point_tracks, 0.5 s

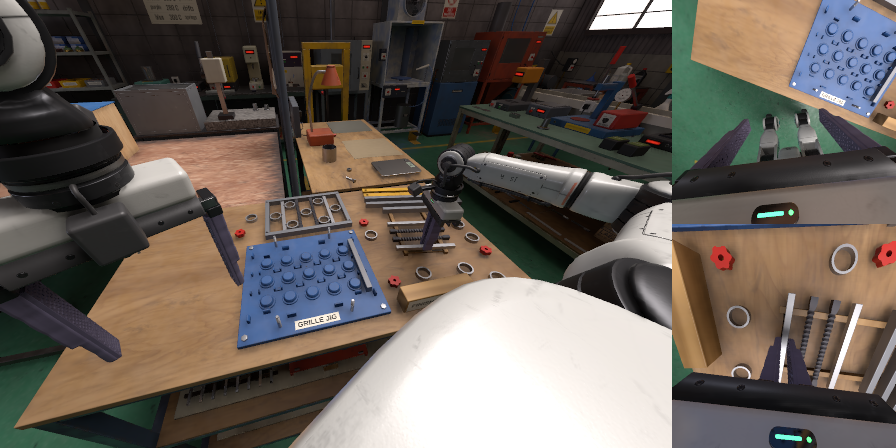R 267 58 661, 0 77 63, -6 -63 77, 11. L -191 100 275, 0 78 63, 73 -43 53, 128. Base. Head -43 39. Camera 1344, 0 -78 -63
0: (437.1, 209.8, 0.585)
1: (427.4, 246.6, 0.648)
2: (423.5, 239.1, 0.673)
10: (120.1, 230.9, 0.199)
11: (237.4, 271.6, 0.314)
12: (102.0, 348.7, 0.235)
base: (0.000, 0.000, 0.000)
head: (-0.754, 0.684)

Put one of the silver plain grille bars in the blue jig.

0: (438.8, 195.7, 0.554)
1: (427.5, 234.4, 0.622)
2: (425.2, 229.7, 0.638)
